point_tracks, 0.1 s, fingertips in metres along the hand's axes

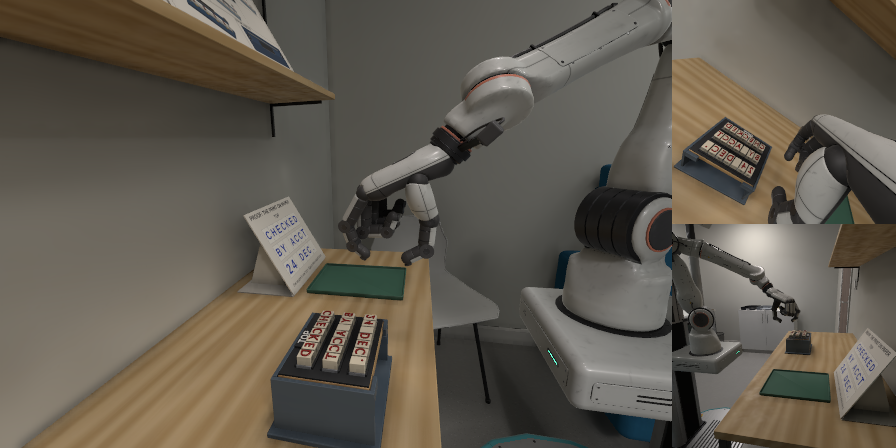R 82 58 550, -4 97 24, -96 -11 26, 30, tips 20 31 162, 22 102 163, 9 62 100, -14 57 92, -30 56 82. Base. Camera 379, -3 -97 -24
0: (390.5, 186.0, 0.521)
1: (399.7, 260.1, 0.543)
2: (369.6, 256.1, 0.556)
3 thumb: (0.020, 0.031, 0.162)
4 index: (0.022, 0.102, 0.163)
5 middle: (0.009, 0.062, 0.100)
6 ring: (-0.014, 0.057, 0.092)
7 little: (-0.030, 0.056, 0.082)
base: (0.000, 0.000, 0.000)

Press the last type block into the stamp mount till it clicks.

0: (391.0, 188.2, 0.525)
1: (401.7, 261.6, 0.548)
2: (369.5, 257.3, 0.562)
3 thumb: (0.020, 0.028, 0.162)
4 index: (0.022, 0.105, 0.163)
5 middle: (0.009, 0.062, 0.105)
6 ring: (-0.014, 0.057, 0.094)
7 little: (-0.030, 0.056, 0.084)
